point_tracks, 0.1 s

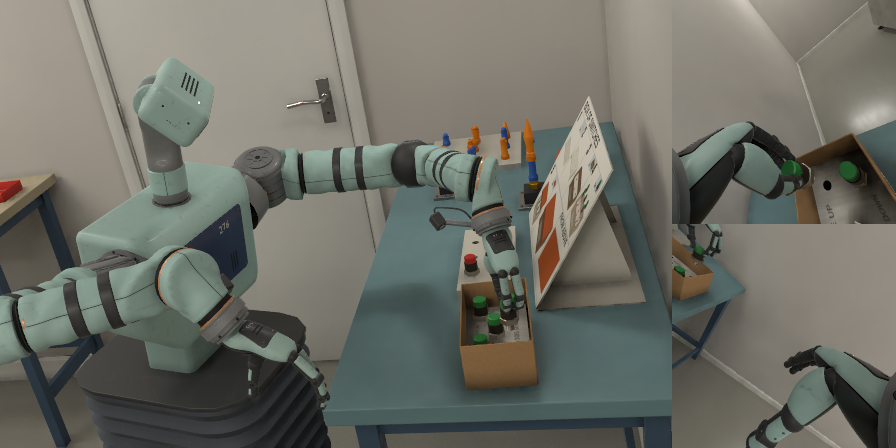R -62 218 1064, 19 90 40, 91 -1 -41, 81, tips 13 -10 103, 18 89 104, 4 90 105. L 271 124 1320, 19 90 40, -23 -35 91, 16, tips 13 -23 105, 18 -51 106, 3 -52 105. Base. Camera 823, -19 -90 -39
0: (265.4, 313.2, 1.017)
1: (252.0, 390.7, 1.085)
2: (322.0, 396.1, 1.044)
3: (0.013, -0.010, 0.103)
4: (0.018, 0.089, 0.104)
5: (0.004, 0.090, 0.105)
10: (496.7, 233.4, 1.273)
11: (500.8, 295.9, 1.337)
12: (510.2, 305.9, 1.304)
13: (0.013, -0.023, 0.105)
14: (0.018, -0.051, 0.106)
15: (0.003, -0.052, 0.105)
base: (0.000, 0.000, 0.000)

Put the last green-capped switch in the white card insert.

0: (265.7, 313.2, 1.017)
1: (252.2, 390.8, 1.085)
2: (322.2, 396.2, 1.044)
3: (0.013, -0.011, 0.103)
10: (499.3, 249.5, 1.283)
11: (505.2, 312.6, 1.341)
12: (510.8, 318.8, 1.321)
13: (0.014, -0.033, 0.103)
14: (0.017, -0.042, 0.103)
15: (0.003, -0.051, 0.105)
